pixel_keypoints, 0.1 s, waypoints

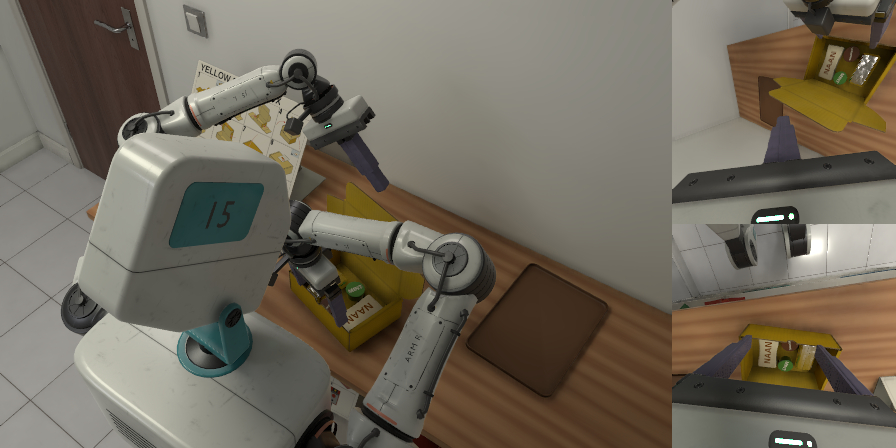R -29 149 1205, 16 58 80, -61 -57 54, 118. L 83 -77 1136, 57 74 35, -69 20 70, 0. Base. Camera 1064, 0 -69 -72

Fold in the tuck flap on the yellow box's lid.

R473571510 L506363501538441501546437501 B500500500
